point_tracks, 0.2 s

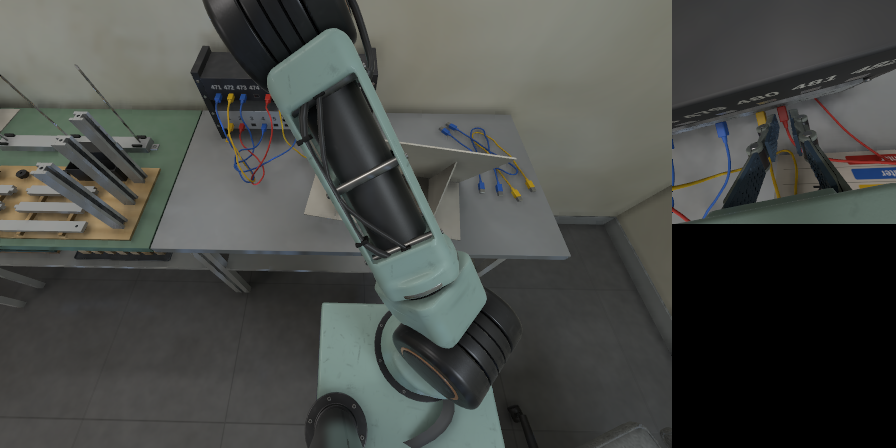R -14 -289 798, 1 16 99, 100 2 -1, 19. Base. Camera 1405, 0 -49 -87
0: (328.8, 98.9, 0.679)
1: (323.4, 123.9, 0.798)
2: (336.8, 124.0, 0.797)
base: (0.000, 0.000, 0.000)

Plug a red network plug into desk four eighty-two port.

0: (330.5, 93.7, 0.653)
1: (324.1, 120.3, 0.772)
2: (337.9, 120.4, 0.772)
